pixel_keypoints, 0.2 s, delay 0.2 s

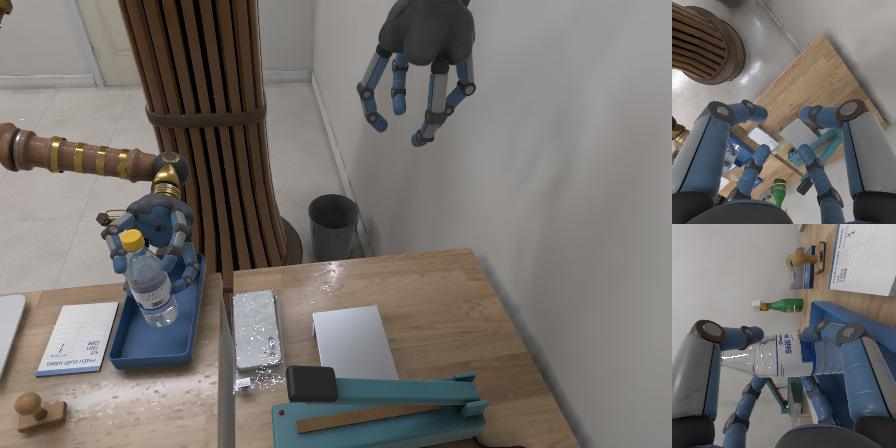R -326 91 727, 14 74 -65, 65 43 63, 79, tips 0 -52 178, 50 -2 179, -1 47 178, -49 0 178. L 115 -163 642, -6 71 71, 98 -9 18, 69, tips 0 44 178, 44 -1 179, -1 -44 178, -45 0 179. Camera 703, 6 -71 -70

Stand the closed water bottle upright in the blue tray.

R325500499292562504338588494t500500500i500500501m500501501r500500500 L589226500599341500544346499t500500500i500500500m500500500r500500500
